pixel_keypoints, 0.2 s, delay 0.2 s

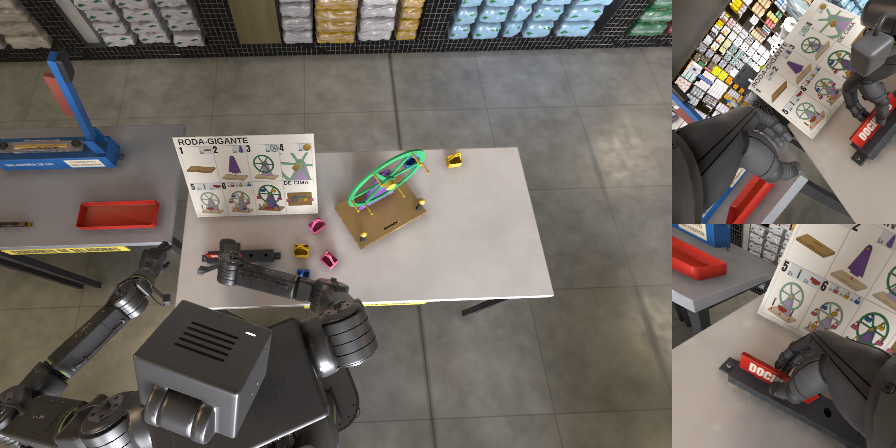R -374 100 1225, -34 34 87, -4 -93 35, 17, tips 12 24 105, 20 54 105, 6 54 105, -8 34 56, -18 33 50. L -500 99 1101, -6 -2 100, -19 98 1, 28, tips 13 -19 104, 20 -59 105, 5 -60 105, -8 -34 55, -18 -32 50. Base. Camera 1228, 1 -36 -93

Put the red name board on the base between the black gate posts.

R390527500387549502388538498t500506500i500493500m500492500r500500500l500500500 L315555500332557500334538500t500500500i500500500r500500500l499500500 B500500500
